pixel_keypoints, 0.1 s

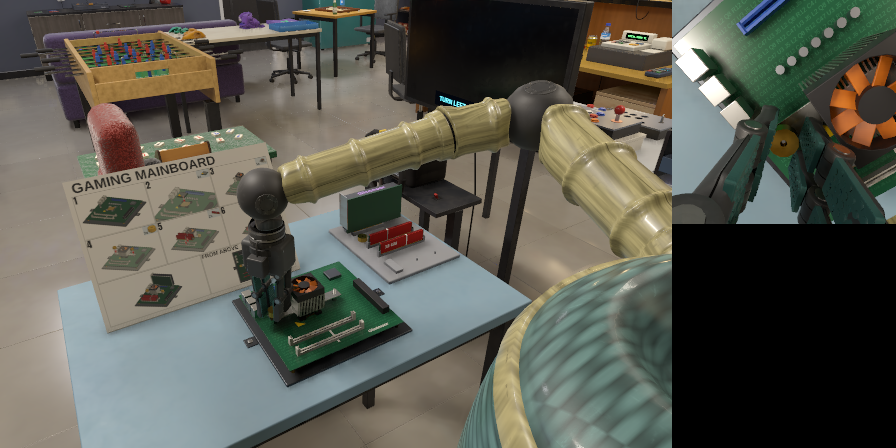R -117 151 921, 1 87 49, 92 18 -34, 21. Base. Camera 651, -1 -87 -49

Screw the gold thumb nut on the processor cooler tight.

R432538500432612504442624495 B500500500
